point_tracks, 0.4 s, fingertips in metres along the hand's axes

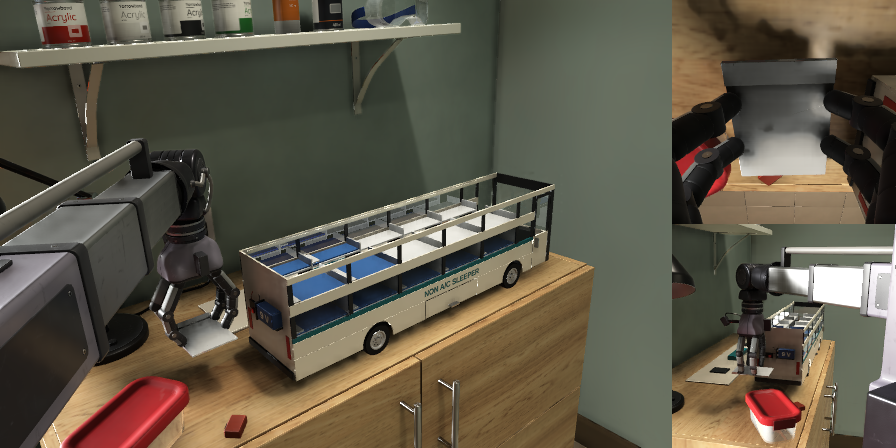R -217 159 866, 5 94 34, 78 -25 57, 56, tips 18 -36 146, 18 35 146, -18 35 146, -18 -39 147. Camera 539, -5 -94 -34
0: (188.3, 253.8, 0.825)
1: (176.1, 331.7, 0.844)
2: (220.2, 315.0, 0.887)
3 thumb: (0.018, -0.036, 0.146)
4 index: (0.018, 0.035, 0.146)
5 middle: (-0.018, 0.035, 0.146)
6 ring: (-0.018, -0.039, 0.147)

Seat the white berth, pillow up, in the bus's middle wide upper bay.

0: (183.5, 224.2, 0.809)
1: (175.7, 302.8, 0.832)
2: (212.2, 290.1, 0.867)
3 thumb: (0.018, -0.019, 0.142)
4 index: (0.018, 0.009, 0.139)
5 middle: (-0.018, 0.009, 0.139)
6 ring: (-0.018, -0.011, 0.140)
